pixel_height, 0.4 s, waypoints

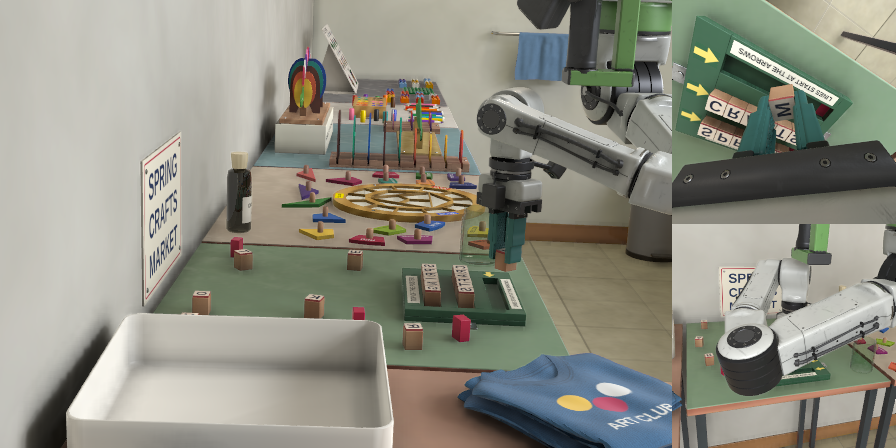R 283 422 1580, 0 100 -1, 60 -1 -80, 24. Base. Camera 508, 1 24 97, 100 -3 0

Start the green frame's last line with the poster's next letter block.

R494249076500416500476 B500500500
